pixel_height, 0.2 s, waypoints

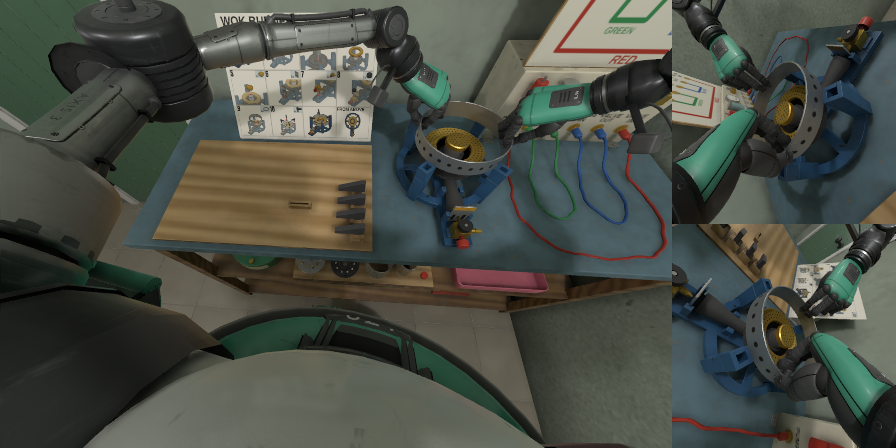R 381 362 395, 11 94 31, -95 1 31, 0, tips 15 41 124, 24 52 126, 7 53 125, -10 43 56, -22 41 51. L 192 362 461, 13 94 31, -95 2 32, 0, tips 15 -42 124, 24 -53 126, 5 -54 124, -10 -43 56, -22 -41 51. Base. Head 14 57. Camera 511, -2 89 46, 100 2 0

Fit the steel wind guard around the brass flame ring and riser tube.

R508142142500500500500t506540474i494477487m497480488r500500500l501499501 L419124142500500500500t506461475i494524487m500519489r500500500l501500500 B500500500
